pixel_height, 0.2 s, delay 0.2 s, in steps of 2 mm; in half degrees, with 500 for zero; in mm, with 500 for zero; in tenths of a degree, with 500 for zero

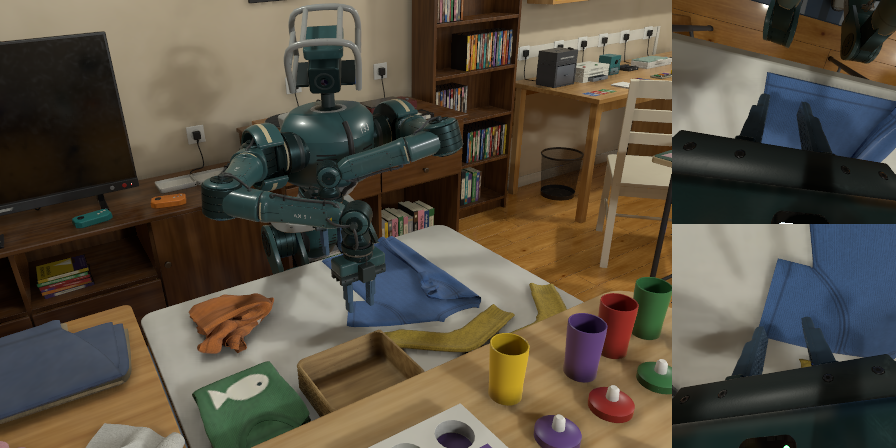R 15 693 1060, 0 100 0, 88 0 48, 42. L -45 690 1324, 1 100 -1, 88 0 47, 34. Base. Camera 1496, -2 42 91, 100 6 0

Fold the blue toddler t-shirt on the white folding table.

R359302401500500500500 L332248402500500500500 B500500500
